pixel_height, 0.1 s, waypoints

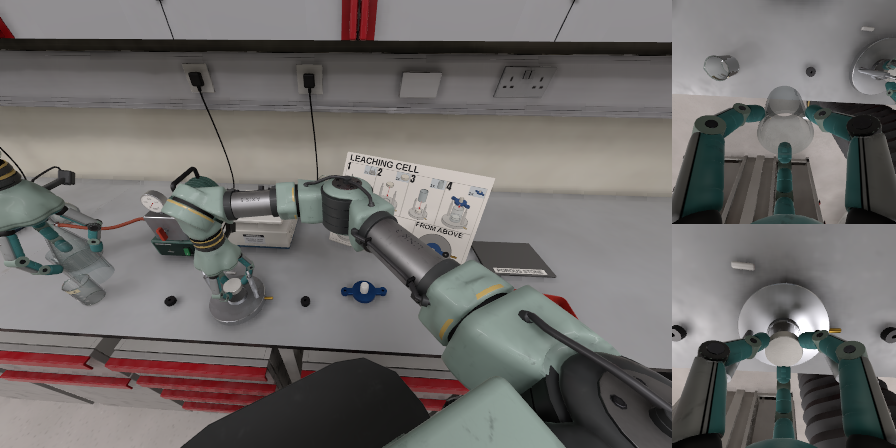R -259 480 331, 0 100 0, 87 0 -49, 38, tips 0 -27 146, 23 13 146, -24 13 146. L -511 324 294, 0 100 0, 87 0 50, 53, tips 0 36 146, 30 -16 146, -30 -16 146. Base. Head -24 40. Camera 553, 0 65 76, 100 0 0

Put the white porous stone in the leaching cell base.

R234289050500500500486t500512495i485492493m514491493 L069252229500498501486t499487496i488507496m514511495 B500500501 E502500
